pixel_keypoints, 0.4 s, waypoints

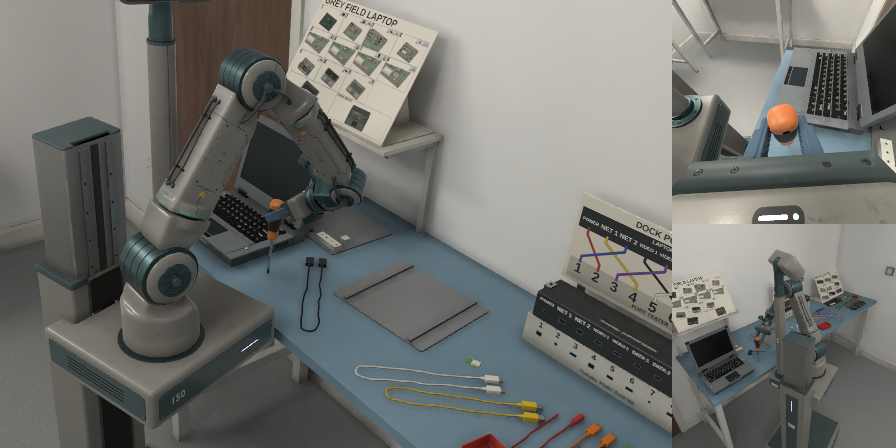R -137 -23 1752, -73 25 64, 53 -37 76, 33. Base. Camera 1013, 8 -87 -48

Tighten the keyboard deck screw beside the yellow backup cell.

R477468503434495504446484501 B500500500
